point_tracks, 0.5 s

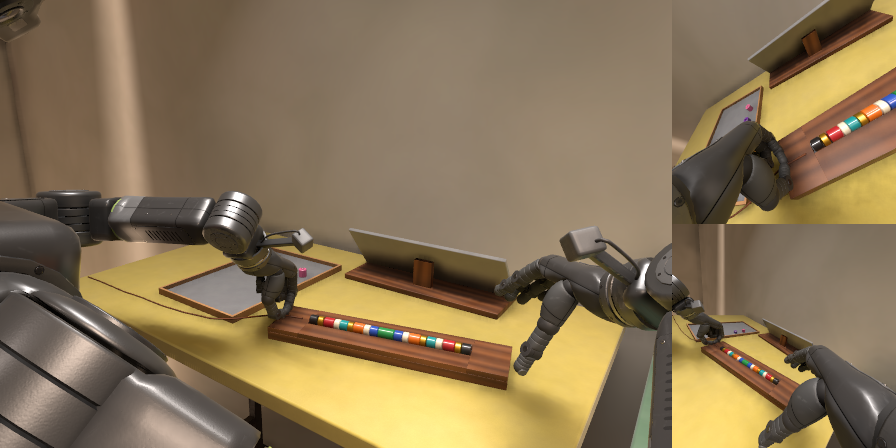R 212 119 588, -46 69 56, 12 -58 80, 96, tips 15 -12 123, 21 106 124, 4 106 125, -13 107 122, -28 104 102. L -92 161 855, 4 97 25, -34 25 -91, 0, tips 17 -40 108, 19 -52 109, 7 -44 66, -10 -42 59, -22 -41 54. Base. Camera 407, 0 -96 -27
0: (588.2, 257.7, 0.520)
1: (522.3, 362.5, 0.541)
2: (505.4, 289.4, 0.635)
3: (0.015, -0.012, 0.123)
4: (0.021, 0.106, 0.124)
5: (0.004, 0.106, 0.125)
6: (-0.013, 0.107, 0.122)
7: (-0.028, 0.104, 0.102)
10: (277.2, 250.0, 0.825)
11: (279.2, 318.6, 0.845)
12: (284.3, 313.7, 0.864)
13: (0.017, -0.040, 0.108)
14: (0.019, -0.052, 0.109)
15: (0.007, -0.044, 0.066)
16: (-0.010, -0.042, 0.059)
17: (-0.022, -0.041, 0.054)
base: (0.000, 0.000, 0.000)

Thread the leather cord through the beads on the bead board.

0: (588.1, 257.6, 0.520)
1: (522.3, 362.4, 0.541)
2: (505.3, 289.4, 0.635)
10: (289.9, 252.1, 0.824)
11: (291.8, 320.6, 0.845)
12: (296.7, 315.6, 0.864)
13: (0.018, -0.045, 0.105)
14: (0.020, -0.047, 0.106)
16: (-0.010, -0.041, 0.059)
17: (-0.021, -0.041, 0.054)
